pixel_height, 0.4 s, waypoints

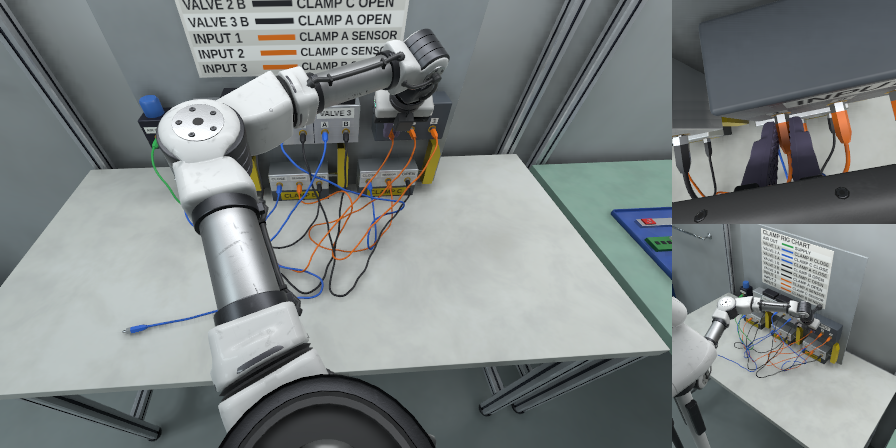R 129 377 632, -4 87 49, 100 1 7, 13. Base. Head -4 48. Camera 602, 0 74 67, 100 0 0

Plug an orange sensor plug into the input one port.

R391131225503500500488 B500500500
